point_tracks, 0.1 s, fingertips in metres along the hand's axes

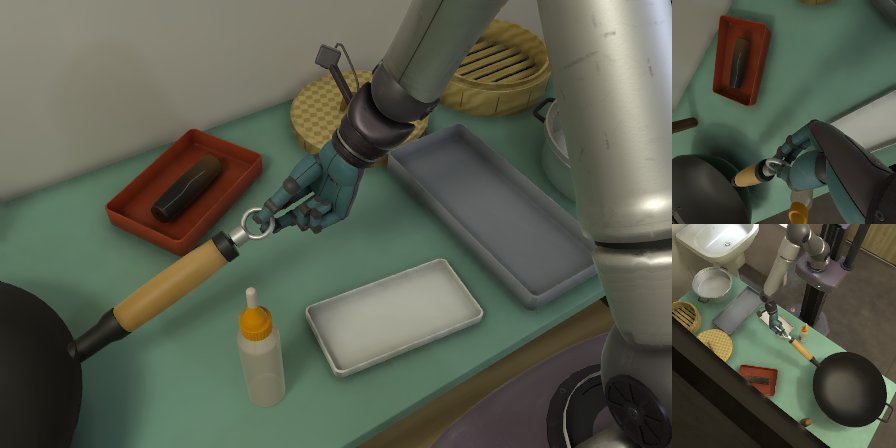R -87 -8 783, -81 58 -9, 10 28 95, 0, tips 15 41 123, 23 51 125, 5 52 125, -10 42 57, -22 42 51. Base. Camera 1620, 1 -67 -74
0: (342.7, 160.6, 0.793)
1: (262.9, 213.8, 0.773)
2: (266.3, 218.5, 0.793)
3 thumb: (0.015, 0.041, 0.123)
4 index: (0.023, 0.051, 0.125)
5 middle: (0.005, 0.052, 0.125)
6 ring: (-0.010, 0.042, 0.057)
7 little: (-0.022, 0.042, 0.051)
base: (0.000, 0.000, 0.000)

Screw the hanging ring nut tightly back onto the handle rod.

0: (343.0, 161.3, 0.792)
1: (261.2, 212.0, 0.776)
2: (268.7, 222.2, 0.790)
3 thumb: (0.018, 0.057, 0.116)
4 index: (0.021, 0.043, 0.122)
5 middle: (0.005, 0.042, 0.120)
